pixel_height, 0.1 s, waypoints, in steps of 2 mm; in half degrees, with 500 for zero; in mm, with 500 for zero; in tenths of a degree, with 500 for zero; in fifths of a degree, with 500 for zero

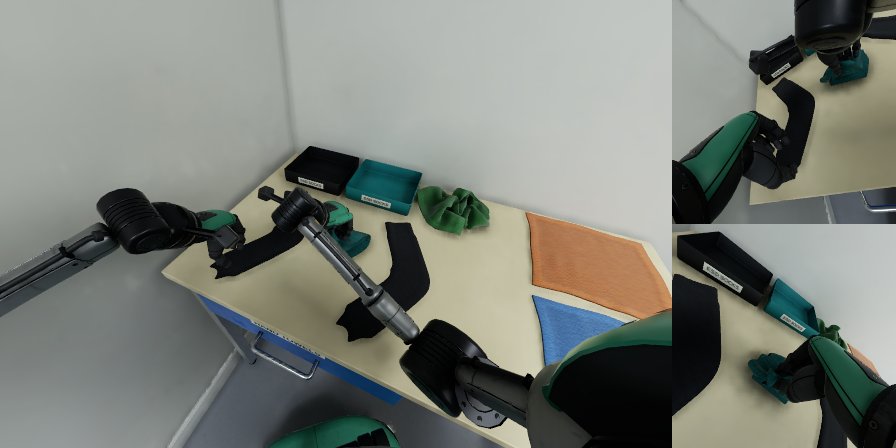R -3 462 427, 8 99 10, 57 -13 81, 0, tips 15 38 125, 22 53 126, 3 50 127, -13 47 122, -28 49 109. L -206 405 313, -1 100 2, -18 2 -98, 30, tips 15 -24 124, 21 -70 125, 4 -69 125, -12 -70 121, -28 -72 109. Base. Head -15 40. Camera 1331, 2 71 71, 100 -2 0

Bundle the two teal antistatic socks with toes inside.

R329237428502500498500t506542476i497474487m503486492r500501500l500501500 L231252463500501499499t499500500m500500500r500500500l500500500 B500500500
